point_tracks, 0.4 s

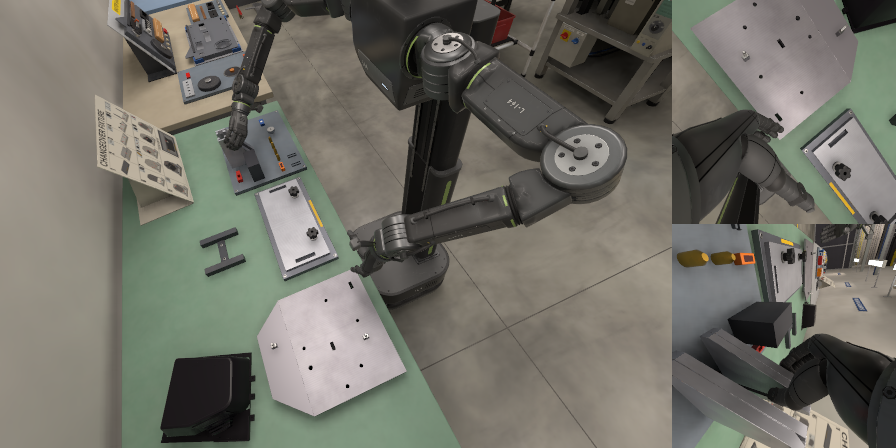R -367 -280 1117, -58 66 48, 38 74 -56, 16, tips 13 22 105, 18 51 105, 4 51 105, -11 52 102, -23 49 92. L 42 69 778, -48 -26 84, -13 -92 -37, 81, tips 13 11 103, 17 -89 104, 3 -90 105, -11 -90 102, -24 -88 86. Base. Camera 1701, -11 -57 -82
0: (247.0, 117.0, 1.059)
1: (231.2, 141.6, 1.127)
2: (233.2, 147.7, 1.107)
3: (0.013, 0.022, 0.105)
4: (0.018, 0.051, 0.105)
5: (0.004, 0.051, 0.105)
6: (-0.011, 0.052, 0.102)
7: (-0.023, 0.049, 0.092)
10: (380.9, 269.7, 0.677)
11: (349.5, 232.5, 0.759)
12: (354.1, 268.5, 0.796)
13: (0.013, 0.011, 0.103)
14: (0.017, -0.089, 0.104)
15: (0.003, -0.090, 0.105)
16: (-0.011, -0.090, 0.102)
17: (-0.024, -0.088, 0.086)
base: (0.000, 0.000, 0.000)

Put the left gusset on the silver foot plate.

0: (243.2, 107.4, 1.029)
1: (227.6, 134.6, 1.093)
2: (228.7, 138.0, 1.081)
3: (0.020, 0.070, 0.074)
4: (0.017, 0.025, 0.092)
5: (0.004, 0.038, 0.098)
6: (-0.009, 0.045, 0.100)
7: (-0.022, 0.045, 0.091)
10: (380.8, 269.7, 0.677)
11: (349.4, 232.5, 0.759)
12: (353.9, 268.4, 0.796)
13: (0.013, 0.010, 0.103)
15: (0.004, -0.089, 0.105)
16: (-0.010, -0.089, 0.103)
